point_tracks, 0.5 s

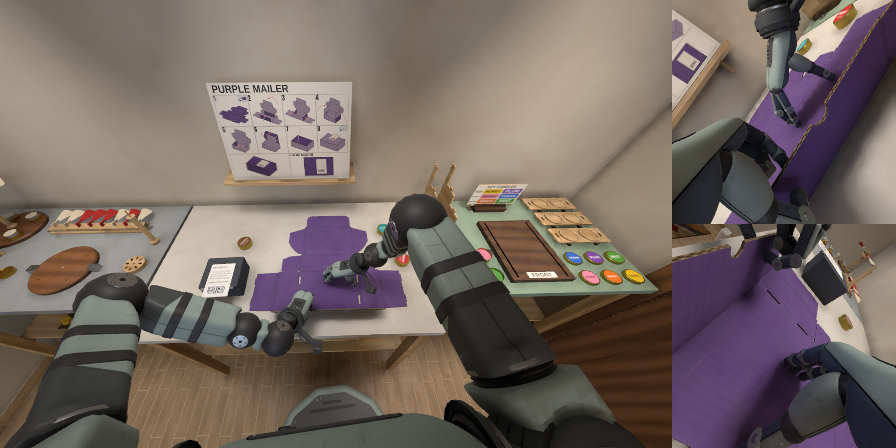R 15 201 772, 0 65 76, -99 -11 10, 81, tips 13 -11 103, 18 90 104, 4 89 105, -11 90 102. L -80 253 679, 6 50 87, -24 85 -47, 15, tips 13 -12 90, 16 -43 91, 5 -36 62, -9 -34 55. Base. Camera 725, 0 -66 -75
0: (340.1, 263.5, 0.681)
1: (354.0, 283.2, 0.767)
2: (325.1, 279.2, 0.777)
3: (0.013, -0.011, 0.103)
4: (0.018, 0.090, 0.104)
5: (0.004, 0.089, 0.105)
6: (-0.011, 0.090, 0.102)
10: (301.0, 298.4, 0.575)
11: (306.8, 312.6, 0.671)
12: (310.1, 300.9, 0.687)
13: (0.013, -0.012, 0.090)
14: (0.016, -0.043, 0.091)
15: (0.005, -0.036, 0.062)
16: (-0.009, -0.034, 0.055)
base: (0.000, 0.000, 0.000)

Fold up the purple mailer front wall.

0: (340.3, 265.8, 0.687)
1: (355.2, 285.4, 0.770)
2: (328.7, 282.6, 0.783)
3: (0.013, -0.010, 0.103)
4: (0.018, 0.089, 0.104)
5: (0.005, 0.074, 0.108)
10: (299.2, 306.9, 0.568)
11: (305.6, 315.8, 0.670)
12: (307.7, 306.0, 0.682)
13: (0.014, -0.020, 0.090)
14: (0.015, -0.044, 0.092)
15: (0.005, -0.037, 0.062)
16: (-0.009, -0.034, 0.056)
